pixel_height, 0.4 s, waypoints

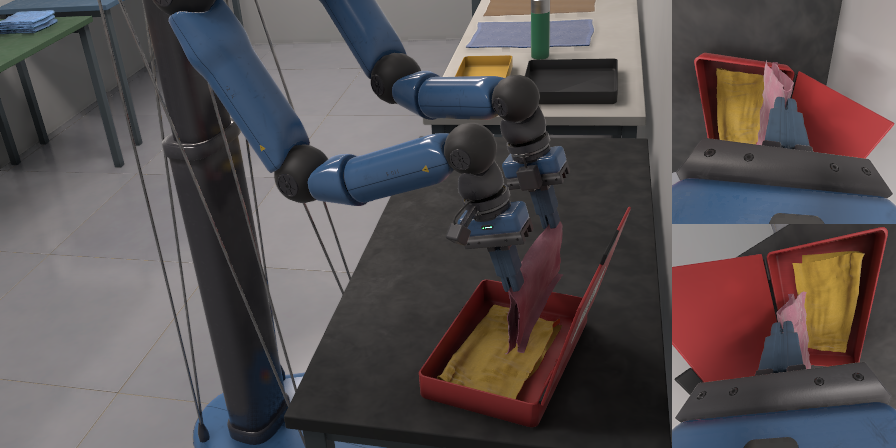R 191 715 1070, 24 96 -12, -85 27 46, 2. L 288 714 1246, 23 97 -12, 85 -26 -46, 2. Base. Camera 923, -5 48 88, 99 11 0

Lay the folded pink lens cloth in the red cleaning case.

R529298210499502500498 L569232210499502499498 B500500500
